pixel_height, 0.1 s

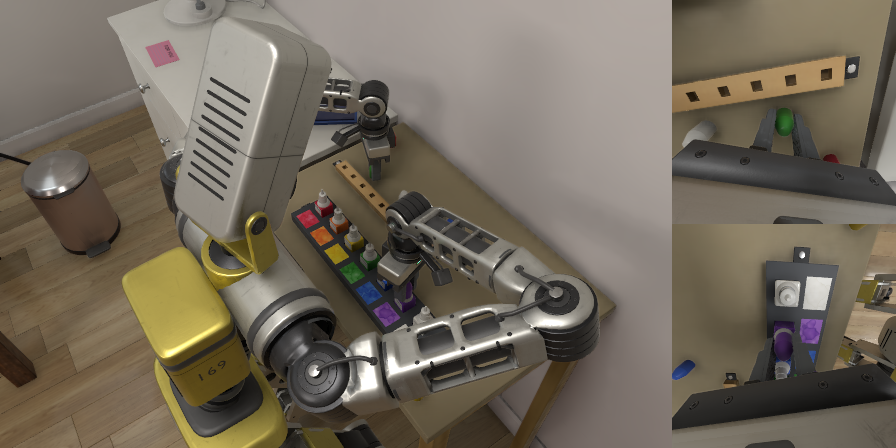R 75 888 589, 0 100 0, -66 0 -75, 23. L 33 945 963, 0 100 0, -18 0 98, 23. Base. Camera 962, -5 76 65, 100 6 0

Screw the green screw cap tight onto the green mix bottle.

R405288074500499500477 L374170016500500500477 B500500500
